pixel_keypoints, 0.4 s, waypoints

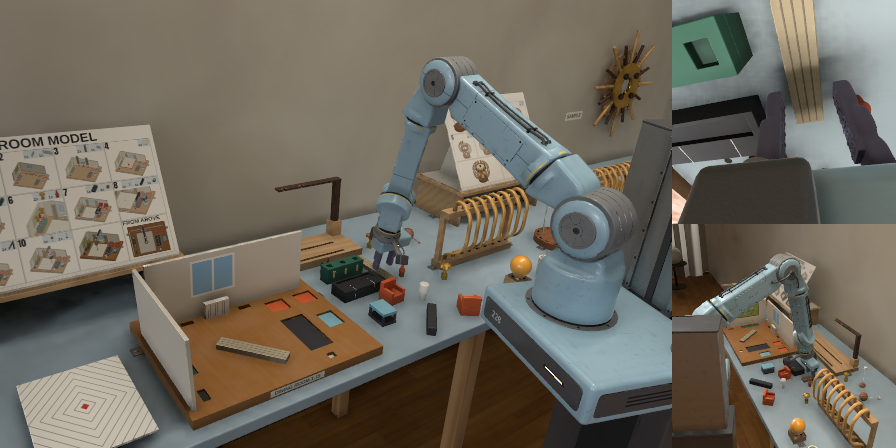R 110 105 1485, -19 82 54, 80 -19 57, 37. Base. Camera 702, 7 -91 -40

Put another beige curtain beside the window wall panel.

R549513509529573508548564510 B500500500
